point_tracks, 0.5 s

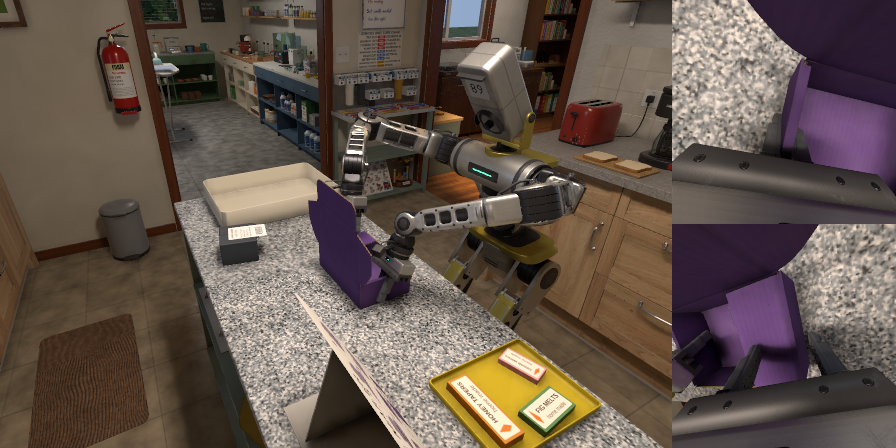R 38 32 1224, -6 98 17, -45 -18 87, 66. L 113 187 1069, -34 90 27, -47 -41 78, 9. Base. Camera 1529, -1 -88 -47
0: (350.3, 193.8, 1.203)
1: (354.7, 236.7, 1.186)
2: (340.9, 230.9, 1.261)
10: (395.6, 254.1, 1.037)
11: (375.4, 291.7, 1.080)
12: (381.5, 297.7, 1.058)
base: (0.000, 0.000, 0.000)

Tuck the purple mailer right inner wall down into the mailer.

0: (352.4, 212.3, 1.209)
1: (350.0, 255.4, 1.208)
2: (336.0, 243.7, 1.277)
10: (395.6, 254.8, 1.039)
11: (375.8, 293.1, 1.078)
12: (380.1, 297.2, 1.063)
